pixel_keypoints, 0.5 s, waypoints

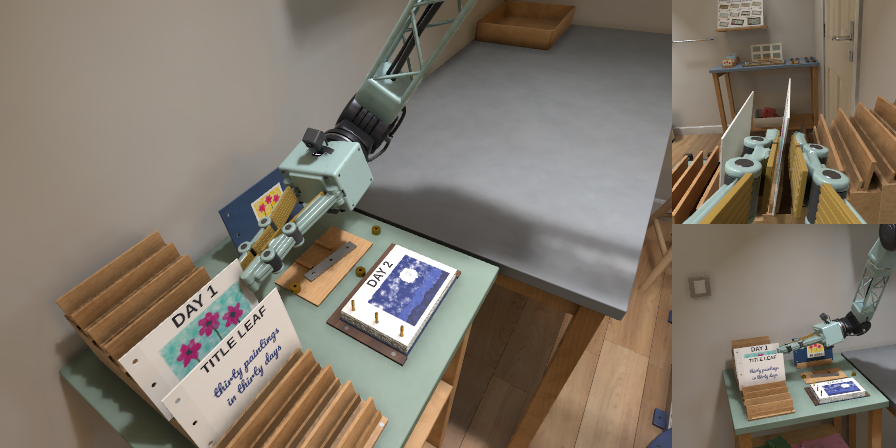R -119 64 581, -51 72 -46, -78 -17 60, 12. Base. Camera 574, -7 -75 -66

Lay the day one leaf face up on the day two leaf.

R460481492415574497406569485 B500500500
